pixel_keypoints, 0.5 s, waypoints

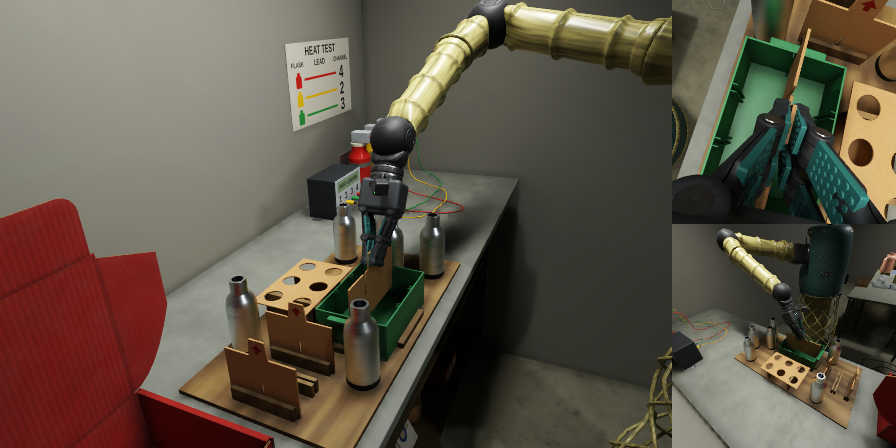R 71 62 893, -17 98 -6, -88 -12 45, 3. Camera 555, -6 -92 -39

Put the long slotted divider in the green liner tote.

R547476512540568514533566511
